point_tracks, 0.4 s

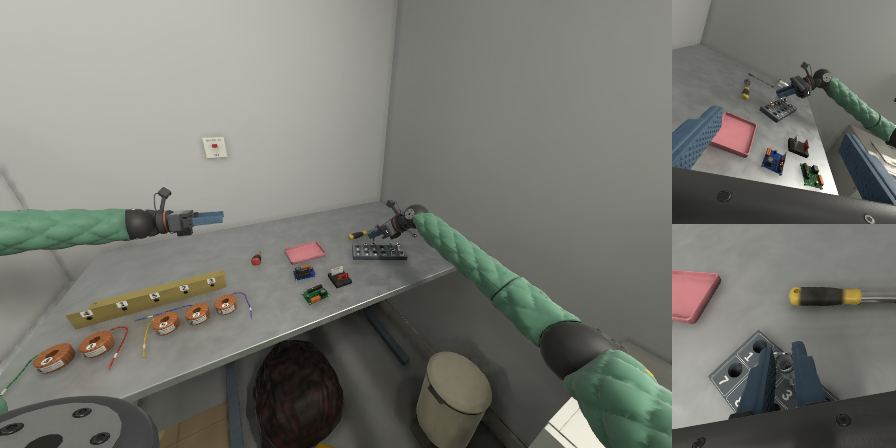R 155 44 949, -62 34 70, 62 -34 71, 17. L -367 -23 708, 91 -11 40, 42 16 -89, 110. Camera 529, 0 -90 -43
0: (395.1, 223.9, 0.865)
1: (369.7, 235.2, 0.936)
2: (374.1, 232.0, 0.962)
10: (171.9, 219.9, 0.660)
11: (216.9, 218.7, 0.650)
12: (218.7, 213.3, 0.766)

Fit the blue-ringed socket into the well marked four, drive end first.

0: (406.0, 226.2, 0.867)
1: (380.8, 236.4, 0.945)
2: (383.0, 234.7, 0.959)
10: (171.9, 220.0, 0.660)
11: (216.8, 218.7, 0.650)
12: (218.7, 213.3, 0.766)
